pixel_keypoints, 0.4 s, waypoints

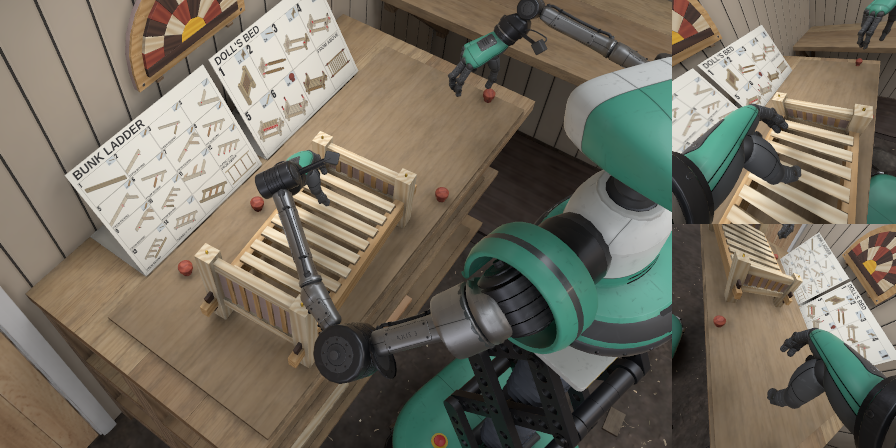R 334 -333 1592, -1 59 81, -97 20 -16, 65, tips 15 9 124, 23 89 126, 6 89 125, -10 40 66, -22 39 59. L -29 -81 1384, 41 45 79, 17 81 -56, 64, tips 15 -7 124, 24 -85 125, 6 -87 125, -10 -40 66, -22 -38 59. Base. Camera 1320, 0 -58 -82

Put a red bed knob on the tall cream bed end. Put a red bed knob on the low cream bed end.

R655229557661288547631281560t500499500i500498500m500497500r500500500l500500500 L512363508534433512522393509t500499500i500502500m500502500l501499500 B500500500
